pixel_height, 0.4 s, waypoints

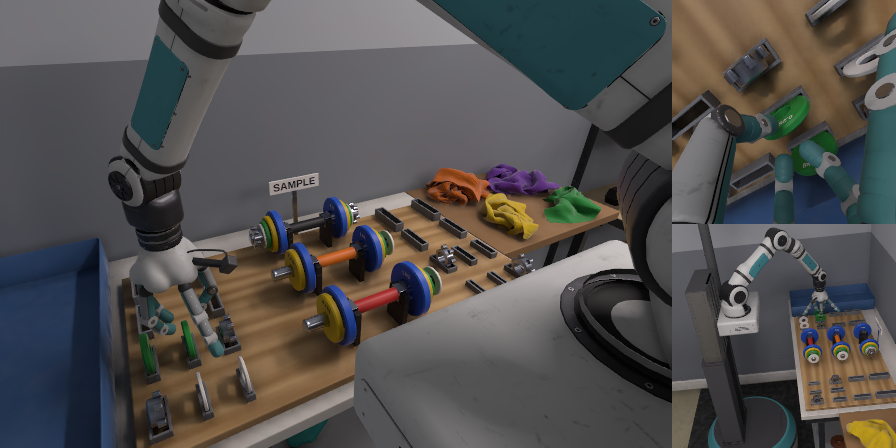R -252 456 479, 0 100 0, -88 0 -47, 29, tips 0 -23 146, 109 -35 132, 13 19 146, -13 18 146, -110 -36 132. Base. Camera 561, 1 50 87, 100 -1 0

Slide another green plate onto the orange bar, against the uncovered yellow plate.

R181320097500500500497t500503500i504499496m498498500r501498500l496499496 B500500500
